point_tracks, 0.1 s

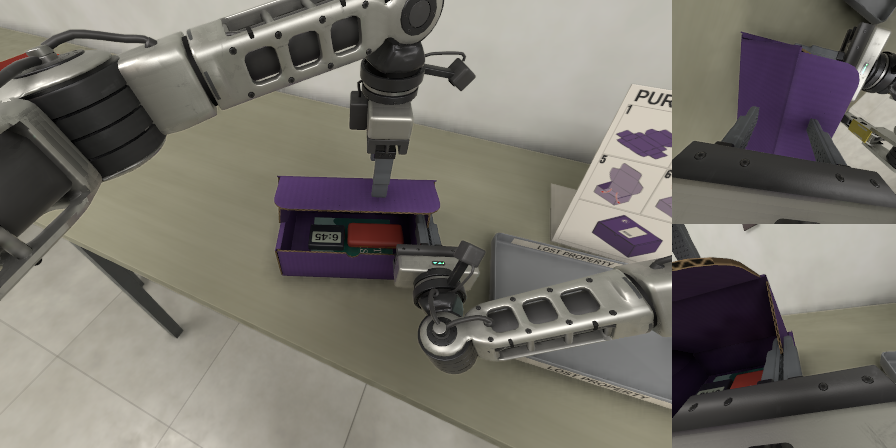R 149 -7 527, 5 -73 68, 100 4 -3, 2. L 62 -79 456, 0 63 78, -5 78 -62, 68. Base. Head 0 50. Camera 516, 0 -65 -76
0: (435.0, 279.9, 0.446)
1: (416.6, 218.8, 0.528)
2: (429.9, 219.3, 0.527)
10: (388.2, 90.7, 0.362)
11: (378.8, 190.8, 0.428)
12: (376.6, 150.2, 0.483)
base: (0.000, 0.000, 0.000)
head: (0.001, 0.869)

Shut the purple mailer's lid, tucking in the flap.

0: (434.7, 278.4, 0.445)
1: (417.1, 218.1, 0.528)
2: (429.1, 218.6, 0.527)
10: (384.6, 114.4, 0.389)
11: (376.3, 205.0, 0.455)
12: (374.3, 164.7, 0.510)
